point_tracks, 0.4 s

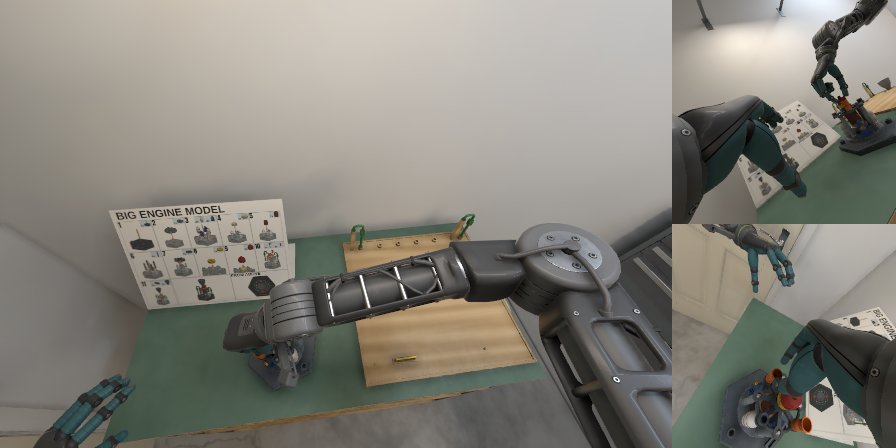R -163 256 512, 0 63 78, -100 -4 4, 14, tips 15 26 124, 15 67 125, 6 43 74, -10 40 66. L -390 347 460, 34 -13 93, -27 93 23, 96, tips 15 12 123, 21 -106 124, 4 -106 125, -13 -107 122. Base. Camera 725, 0 -62 -78
0: (237.2, 331.4, 0.419)
1: (263.4, 349.2, 0.512)
2: (246.8, 348.2, 0.513)
3: (0.015, 0.026, 0.124)
4: (0.015, 0.067, 0.125)
5: (0.006, 0.043, 0.074)
6: (-0.010, 0.040, 0.066)
10: (23.6, 485.0, 0.348)
11: (119.4, 436.0, 0.473)
12: (124.1, 387.8, 0.446)
13: (0.015, 0.012, 0.123)
14: (0.021, -0.106, 0.124)
15: (0.004, -0.106, 0.125)
16: (-0.013, -0.107, 0.122)
base: (0.000, 0.000, 0.000)

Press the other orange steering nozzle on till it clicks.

0: (237.2, 331.6, 0.419)
1: (260.0, 349.1, 0.512)
2: (250.3, 348.5, 0.513)
3: (0.017, 0.051, 0.116)
4: (0.019, 0.041, 0.117)
5: (0.006, 0.043, 0.072)
6: (-0.010, 0.040, 0.064)
